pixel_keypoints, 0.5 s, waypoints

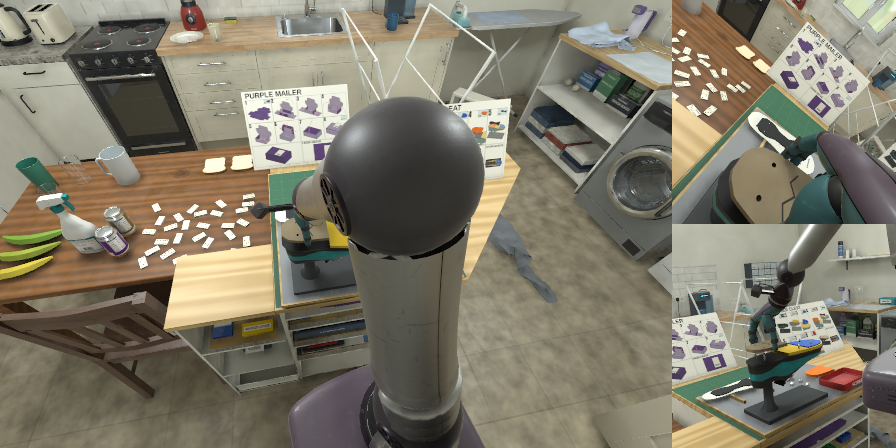R -77 8 766, 0 65 76, -21 -74 64, 78, tips 15 2 125, 24 95 126, 7 95 125, -10 42 56, -22 42 51. Base. Camera 825, 0 -65 -76

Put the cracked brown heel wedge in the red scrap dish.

R547431517546503521537469508t500517500i500492501m500490499r500500500l500500500 B500500500
